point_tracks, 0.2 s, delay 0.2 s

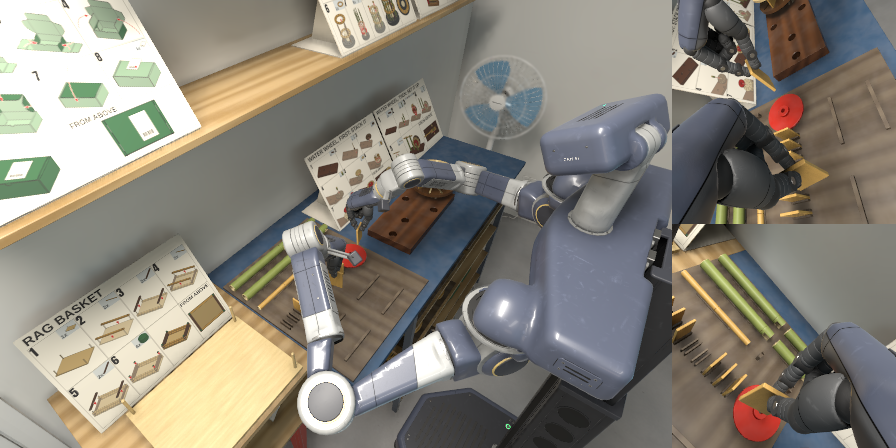R 67 6 1097, 2 73 68, -93 -24 28, 0, tips 15 39 125, 16 55 126, 7 44 68, -10 41 61, -22 40 55. L -2 120 983, 2 74 67, -40 62 -67, 0, tips 16 -40 125, 16 -56 126, 7 -44 69, -10 -41 61, -21 -40 55. Base. Camera 990, -2 -74 -67
0: (359.3, 192.2, 1.016)
1: (361.7, 226.0, 1.095)
2: (355.1, 224.4, 1.100)
3: (0.015, 0.039, 0.125)
4: (0.016, 0.055, 0.126)
5: (0.007, 0.044, 0.068)
6: (-0.010, 0.041, 0.061)
7: (-0.022, 0.040, 0.055)
10: (333.1, 236.3, 0.903)
11: (332.7, 272.8, 0.976)
12: (335.8, 267.2, 0.990)
13: (0.016, -0.040, 0.125)
14: (0.016, -0.056, 0.126)
15: (0.007, -0.044, 0.069)
16: (-0.010, -0.041, 0.061)
17: (-0.021, -0.040, 0.055)
base: (0.000, 0.000, 0.000)

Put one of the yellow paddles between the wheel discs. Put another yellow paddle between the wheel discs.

0: (359.3, 191.8, 1.016)
1: (361.6, 225.8, 1.095)
2: (355.0, 224.2, 1.100)
3: (0.016, 0.046, 0.123)
4: (0.017, 0.049, 0.124)
5: (0.007, 0.044, 0.069)
6: (-0.011, 0.041, 0.061)
7: (-0.021, 0.040, 0.055)
10: (332.8, 236.4, 0.903)
11: (332.4, 272.9, 0.976)
12: (335.5, 267.4, 0.990)
13: (0.017, -0.045, 0.123)
14: (0.016, -0.050, 0.124)
base: (0.001, -0.103, 0.005)
